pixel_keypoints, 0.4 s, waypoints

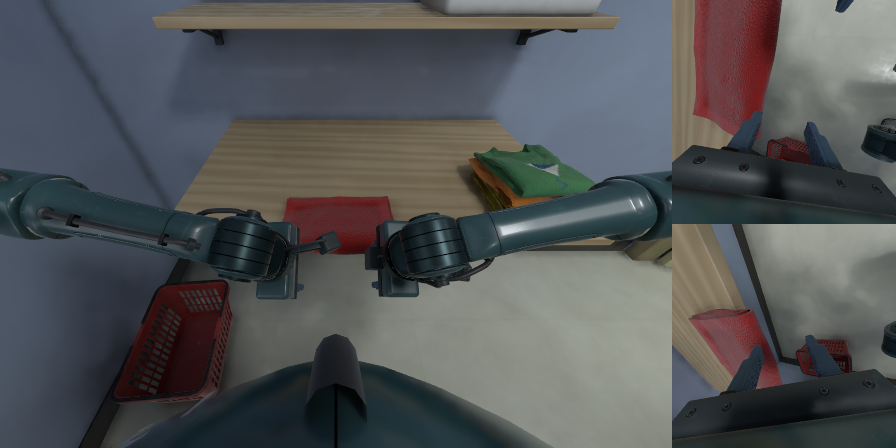R 79 78 490, -14 25 96, 0 97 -26, 59. L -71 81 487, 15 26 95, -1 96 -26, 59. Base. Head 0 45. Camera 1200, 0 -71 -71

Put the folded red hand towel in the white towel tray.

R563567542539518525539595555 L439567543462597555463520526 B500500500
